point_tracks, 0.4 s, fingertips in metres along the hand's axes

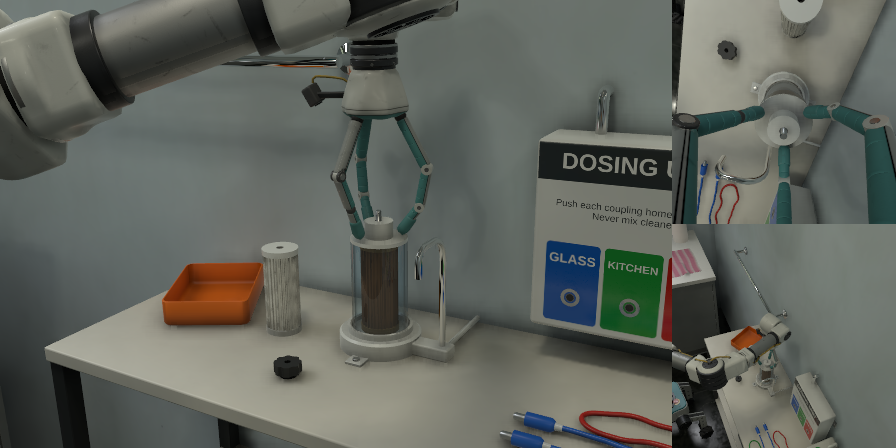R 54 0 991, 3 96 28, 70 -23 68, 54, tips 0 -33 199, 29 17 199, -29 17 200. Base. Camera 456, -3 -96 -28
0: (374.3, 133.0, 0.957)
1: (357.0, 229.8, 0.966)
2: (394.0, 217.2, 1.016)
3 thumb: (0.000, -0.033, 0.199)
4 index: (0.029, 0.017, 0.199)
5 middle: (-0.029, 0.017, 0.200)
base: (0.000, 0.000, 0.000)

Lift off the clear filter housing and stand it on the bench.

0: (374.1, 132.7, 0.956)
1: (359.3, 228.7, 0.969)
2: (391.6, 217.7, 1.012)
3 thumb: (0.000, -0.029, 0.199)
4 index: (0.025, 0.014, 0.199)
5 middle: (-0.025, 0.014, 0.199)
